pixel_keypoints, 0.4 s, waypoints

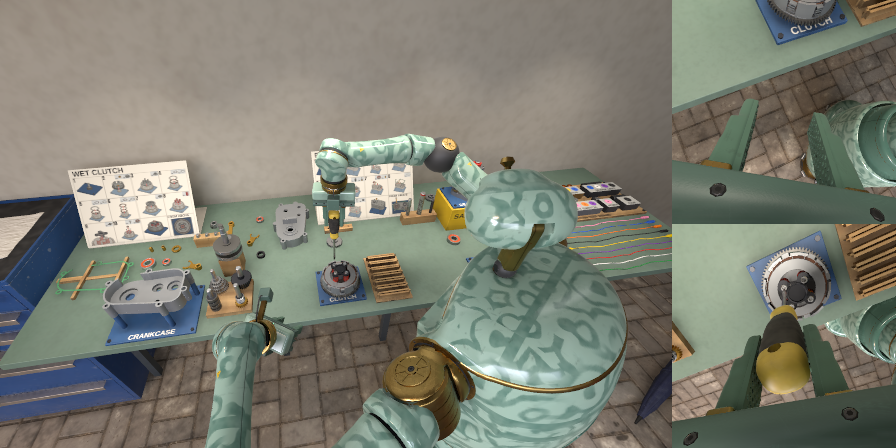R -5 -8 879, 0 74 68, 100 2 -2, 32. L -116 251 758, 30 15 94, 90 28 -33, 42. Base. Camera 865, -1 -75 -67

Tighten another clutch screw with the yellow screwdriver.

R496451513491496522502506501 L427663500 B500500500
